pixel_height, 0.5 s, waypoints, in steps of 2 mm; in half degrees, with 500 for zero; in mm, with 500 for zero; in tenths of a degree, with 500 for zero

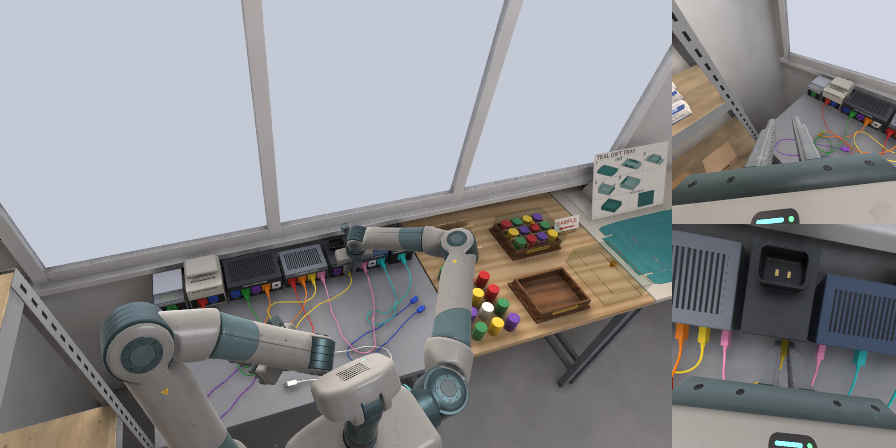R 91 1304 1046, -7 97 22, 95 0 31, 12. L -208 945 511, -75 57 33, 40 0 92, 30. Base. Camera 1348, 2 71 71, 100 -3 0

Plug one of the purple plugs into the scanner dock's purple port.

R348270024500500500515 L235350201500500500500 B500500500
